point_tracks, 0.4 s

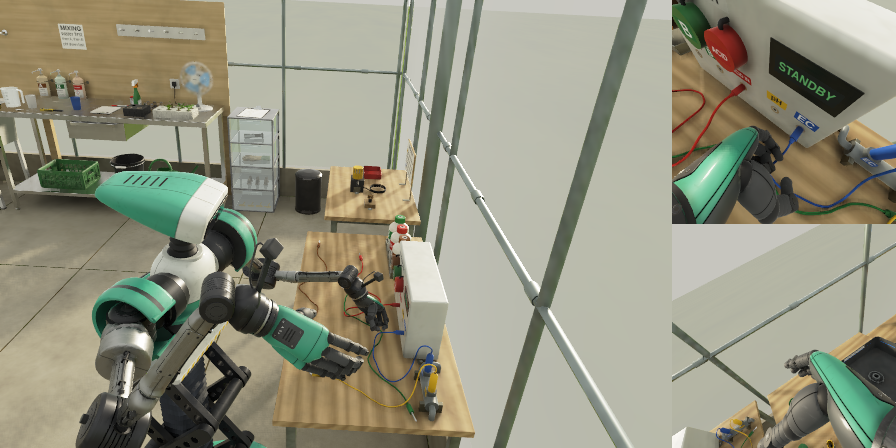R -1 187 796, 46 22 86, 72 48 -50, 96, tips 15 -12 123, 21 106 124, 4 106 125, -13 107 122, -28 104 102. L 151 363 1558, 21 94 -25, -56 -10 -82, 13, tips 17 -27 106, 17 -68 107, 7 -43 74, -10 -41 63, -22 -39 58. Base. Camera 1111, 5 -89 -45
0: (297.3, 331.0, 0.692)
1: (310.7, 312.8, 0.825)
2: (359.4, 353.4, 0.767)
3: (0.015, -0.012, 0.123)
4: (0.021, 0.106, 0.124)
5: (0.004, 0.106, 0.125)
6: (-0.013, 0.107, 0.122)
7: (-0.028, 0.104, 0.102)
10: (372.0, 296.0, 1.588)
11: (377.7, 331.8, 1.544)
12: (382.5, 330.9, 1.572)
13: (0.017, -0.027, 0.106)
14: (0.017, -0.068, 0.107)
15: (0.007, -0.043, 0.074)
16: (-0.010, -0.041, 0.063)
17: (-0.022, -0.039, 0.058)
base: (0.000, 0.000, 0.000)

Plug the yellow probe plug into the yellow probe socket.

0: (297.3, 331.0, 0.692)
1: (310.8, 312.8, 0.825)
2: (359.6, 353.4, 0.767)
10: (370.1, 302.8, 1.569)
11: (361.6, 338.4, 1.528)
12: (371.0, 339.8, 1.538)
13: (0.017, -0.028, 0.106)
16: (-0.010, -0.041, 0.066)
17: (-0.021, -0.039, 0.060)
base: (0.000, 0.000, -0.001)
